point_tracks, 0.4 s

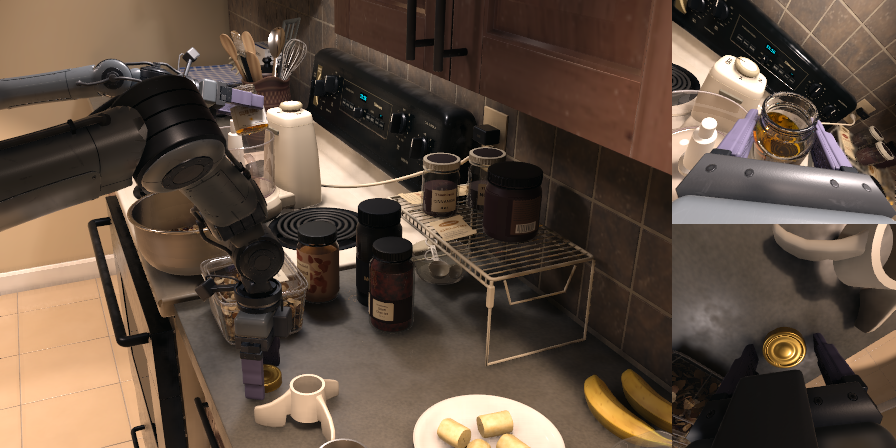R -112 229 1156, 1 91 41, -18 40 -90, 78. L -182 -248 1591, 86 11 50, 51 -8 -86, 69. Base. Camera 688, -1 -91 -41
0: (257.9, 304.5, 1.107)
1: (270.3, 354.8, 1.200)
2: (253.0, 391.9, 1.112)
10: (194.7, 94.3, 1.532)
11: (257.7, 100.7, 1.553)
12: (240.5, 109.8, 1.629)
base: (0.000, 0.000, 0.000)

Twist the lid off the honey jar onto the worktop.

0: (257.4, 295.3, 1.102)
1: (269.9, 346.4, 1.195)
2: (252.4, 383.1, 1.107)
10: (196.2, 95.8, 1.531)
11: (258.5, 100.8, 1.554)
12: (243.9, 111.6, 1.622)
